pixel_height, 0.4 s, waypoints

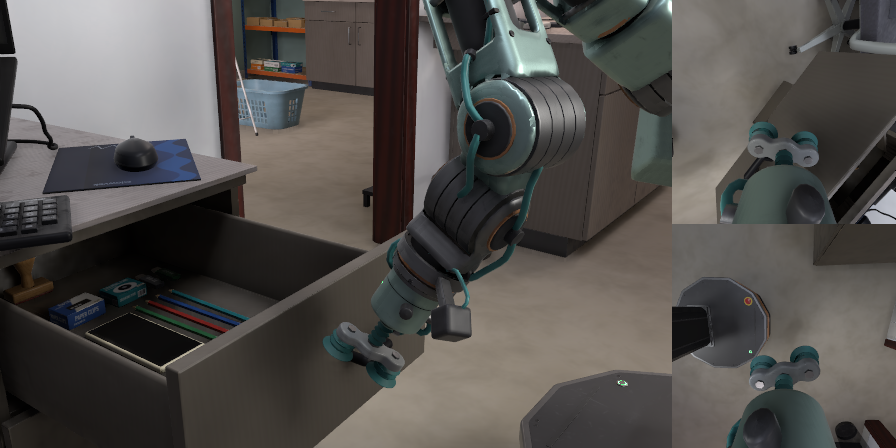R 250 208 1115, -7 99 -11, -92 -2 40, 40. L 18 345 563, -51 85 9, -84 -52 13, 40. Camera 439, 0 34 94, 100 1 0

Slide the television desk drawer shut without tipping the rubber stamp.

R490105231 L340354094499501500500
